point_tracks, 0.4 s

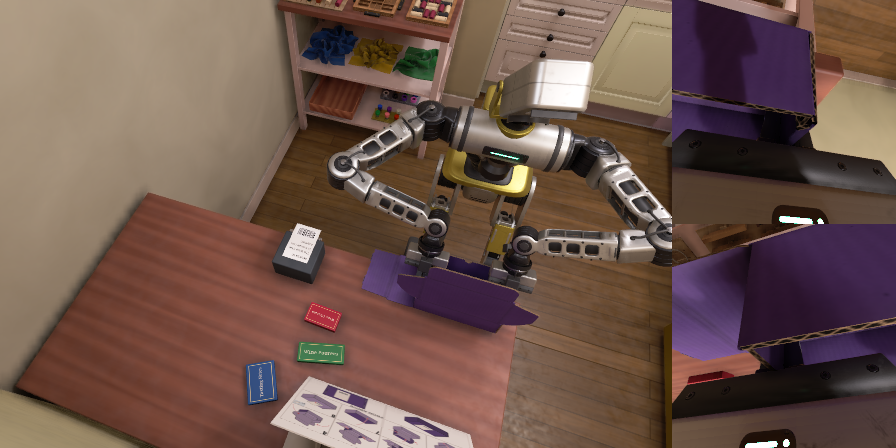R 237 176 1263, -14 85 50, 94 27 -20, 3. L 452 221 1213, -11 86 49, 94 25 -23, 10. Base. Camera 2059, -3 -51 -86
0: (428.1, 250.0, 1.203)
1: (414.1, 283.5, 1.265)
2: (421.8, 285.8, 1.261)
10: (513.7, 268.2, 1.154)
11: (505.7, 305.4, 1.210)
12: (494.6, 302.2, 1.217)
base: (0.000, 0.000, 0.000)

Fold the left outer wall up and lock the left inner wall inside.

0: (427.6, 250.7, 1.210)
1: (413.6, 284.0, 1.272)
2: (420.4, 286.1, 1.268)
10: (515.0, 270.6, 1.157)
11: (509.7, 308.2, 1.211)
12: (495.5, 304.4, 1.220)
